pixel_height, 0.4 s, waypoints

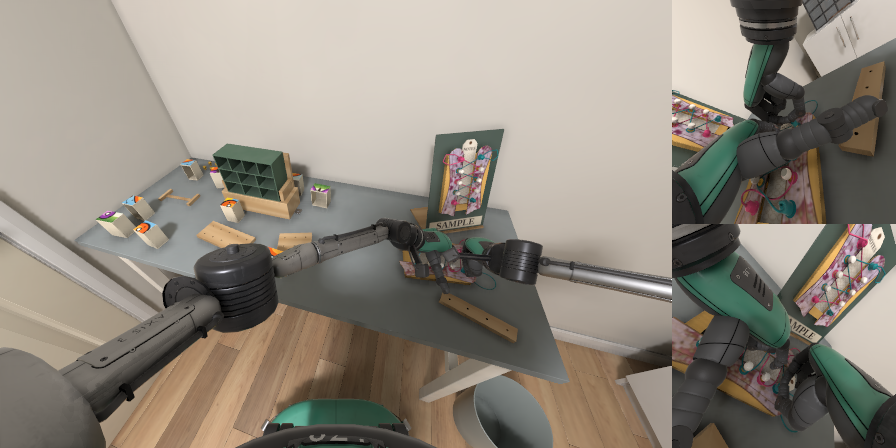R 345 510 328, 12 99 2, 21 -5 98, 0, tips 18 40 106, 19 50 108, 7 45 63, -10 43 56, -22 42 51. L 280 528 355, 27 96 6, -94 28 -21, 48, tips 123 -7 35, 21 -96 125, 6 -44 74, -10 -40 66, -21 -39 60. Base. Head 0 41. Camera 537, 0 72 69, 100 0 0

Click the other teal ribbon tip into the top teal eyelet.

R464268024500499500500t501508495i502491494m500500500r500499500l500500500 L435262008500500502501t500501501i500500500m500500500r500500499l500500500 B500500500
